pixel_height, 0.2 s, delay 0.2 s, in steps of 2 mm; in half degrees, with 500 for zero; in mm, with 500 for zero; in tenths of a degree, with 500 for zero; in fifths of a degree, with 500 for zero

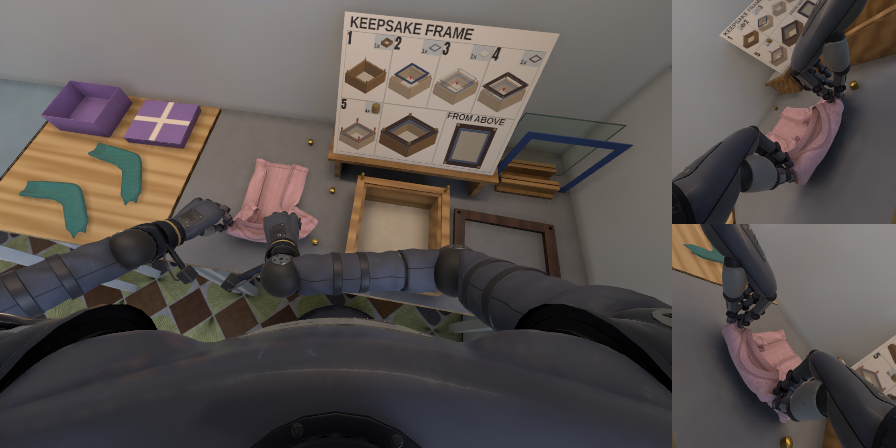R -131 623 248, 4 97 26, -32 -23 92, 0, tips 15 37 126, 22 50 126, 5 52 126, -13 47 121, -28 49 109. L -282 624 275, 4 97 26, -61 23 -76, 0, tips 16 -41 126, 22 -57 127, 4 -55 127, -13 -47 122, -27 -49 109. Base. Head 0 66. Camera 1468, 0 91 41, 100 0 0

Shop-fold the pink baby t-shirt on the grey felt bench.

R282247409504500499500t501521493i498490496m500494497r500500500l500500500 L225237409504500500500t502479492i499511496m500507497r500500500l500500500 B500500500 E501500
